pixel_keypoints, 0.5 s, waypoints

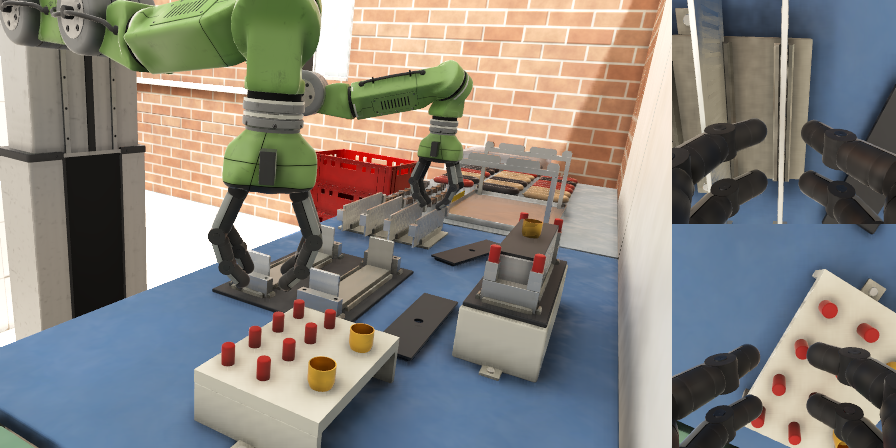R -75 49 540, -8 96 27, 100 7 7, 28, tips 18 -22 146, 18 22 147, -18 22 147, -18 -23 147. L 217 -51 1121, -8 96 27, 88 20 -44, 20, tips 18 18 146, 18 -19 147, -18 -18 146, -18 18 147. Base. Camera 325, 8 -96 -27

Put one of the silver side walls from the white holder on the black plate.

R382400306358590342400611289t500500500i500500500m500500500r500501500 L603384500604467501588462498t500500500i500500500m500500500r500500500 B500500500
